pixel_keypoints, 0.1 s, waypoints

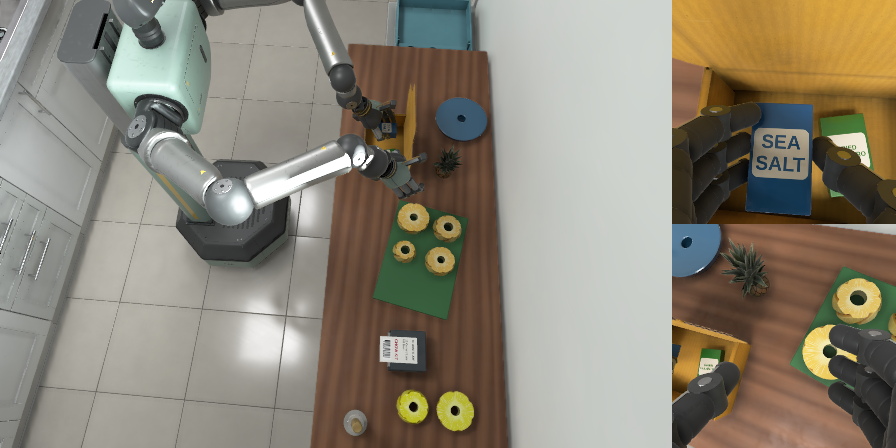R 203 -135 1202, 51 4 86, 28 94 -21, 62, tips 0 -40 145, 23 39 146, 0 39 146, -23 39 146. L 171 -322 1447, 57 23 79, -4 97 -26, 38, tips 0 27 145, 23 -24 146, 0 -29 147, -23 -27 146. Base. Camera 1333, -1 -36 -93

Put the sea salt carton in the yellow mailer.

R554417500567404500576448500t500500500i500500500m500500500r500500500 L531347530549377529549361526t500492498i500503499m500506499r500505499 B500500500
